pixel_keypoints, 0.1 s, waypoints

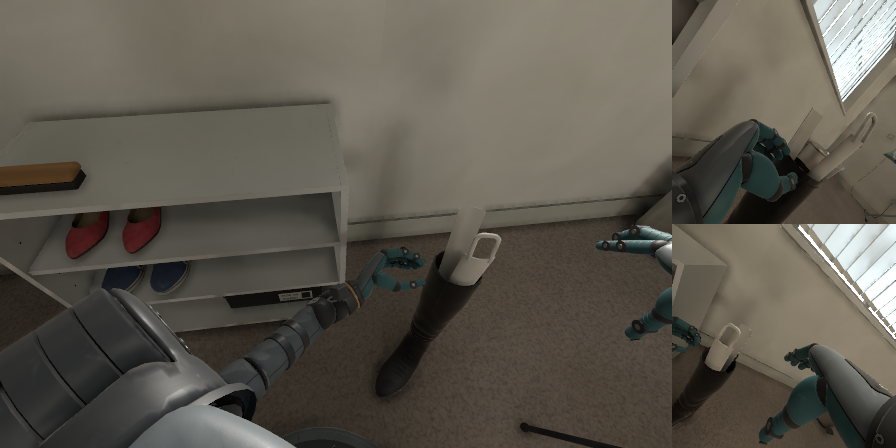R 381 83 411, 2 38 92, 5 -92 38, 96, tips 15 -12 123, 21 106 124, 4 106 125, -13 107 122, -28 104 102. L 173 100 647, 99 12 3, -9 88 -47, 27, tips 15 -26 124, 21 -68 125, 4 -68 125, -12 -69 122, -27 -71 109. Camera 1032, 0 -65 -76

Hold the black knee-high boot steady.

R873555500796659500770530500 L524568567574596586571565598t500500500i500500500m499500500r500500500l500500500
